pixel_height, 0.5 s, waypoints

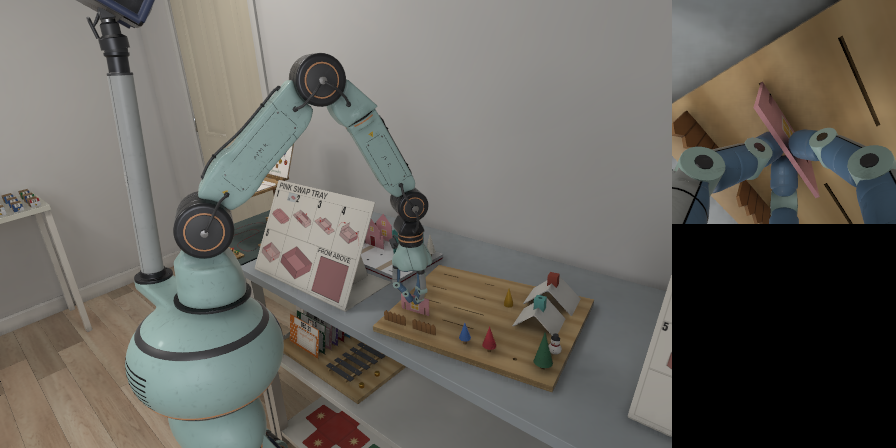R 129 640 1043, 0 100 0, 99 0 -13, 6, tips 0 -9 147, 10 6 147, -10 6 147. Base. Camera 701, -4 38 93, 99 10 0

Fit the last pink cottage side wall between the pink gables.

R412286088500500501499t500514491i478486486m520490488 B500500500
